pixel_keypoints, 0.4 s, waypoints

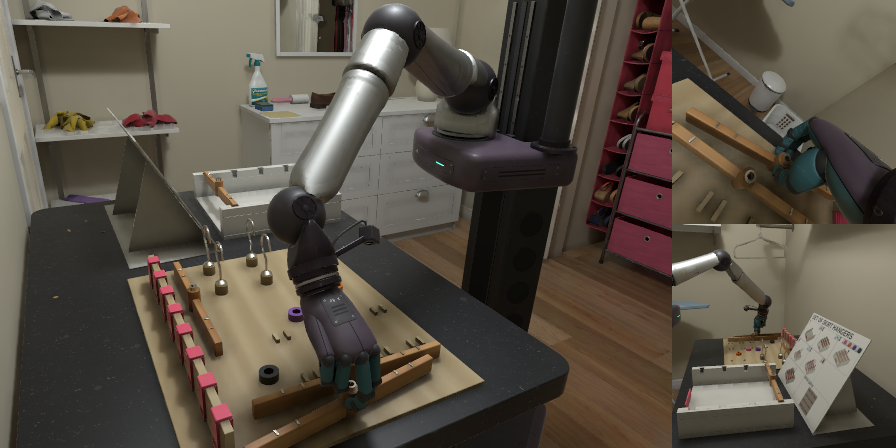R 18 215 640, -3 93 37, 55 33 -77, 14, tips 15 32 124, 24 60 125, 6 61 125, -10 37 63, -21 40 52. Base. Camera 1223, 3 -93 -37

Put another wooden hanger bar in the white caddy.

R511519493503641485512653501t502515495i499492497m500492497r500500500l500500500 B500500500
